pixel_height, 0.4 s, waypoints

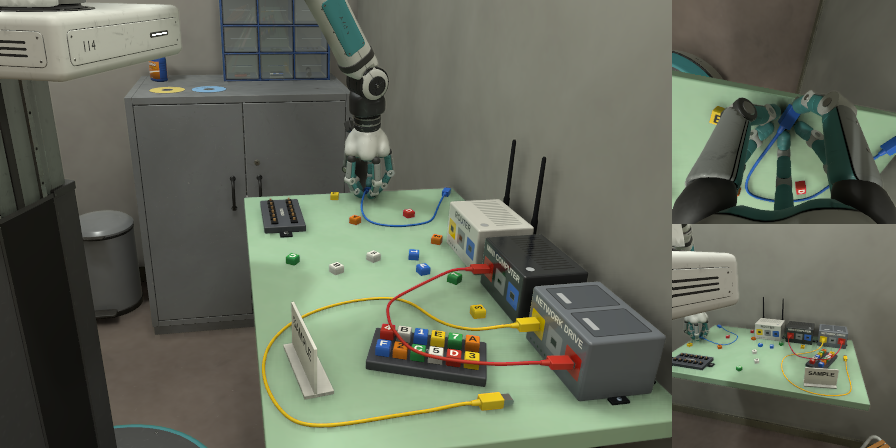R 77 453 1292, 4 99 14, 85 4 -52, 27, tips 0 -20 147, 29 -9 146, 13 18 147, -13 17 147, -20 -7 147. Base. Camera 472, 0 39 92, 100 -1 0

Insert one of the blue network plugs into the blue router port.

R365189016502500500491t500504498i490504497m496495497r504494496l508502496 B500500500
